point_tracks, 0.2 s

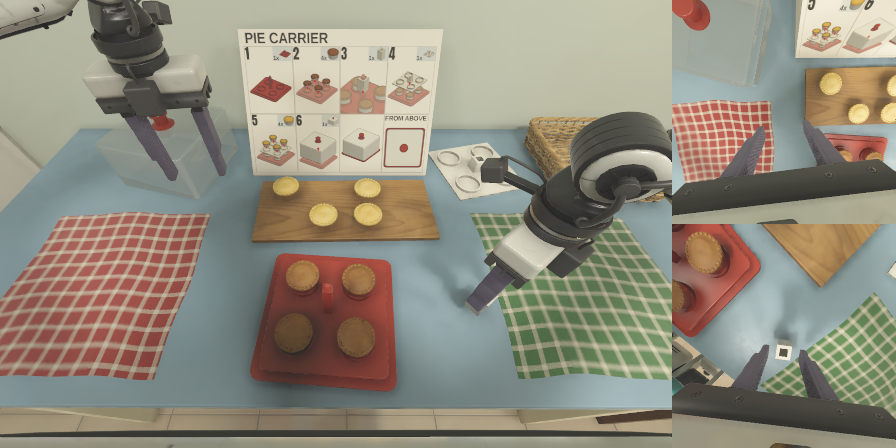R 243 104 448, 0 62 78, 81 -46 37, 55. L -235 -93 477, 0 61 79, 99 -11 8, 70. Base. Head 0 52. Camera 1298, 0 -62 -79
0: (530.3, 246.6, 0.354)
1: (474.2, 302.2, 0.435)
2: (503.1, 276.2, 0.462)
10: (159.9, 99.2, 0.382)
11: (222.4, 165.0, 0.480)
12: (167.3, 170.2, 0.473)
base: (0.000, 0.000, 0.000)
head: (-0.001, 0.908)

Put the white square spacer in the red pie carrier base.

0: (523.1, 255.0, 0.368)
1: (472.3, 304.4, 0.451)
2: (495.9, 283.3, 0.474)
10: (160.1, 99.2, 0.382)
11: (222.6, 165.0, 0.481)
12: (167.5, 170.2, 0.473)
head: (-0.003, 0.908)
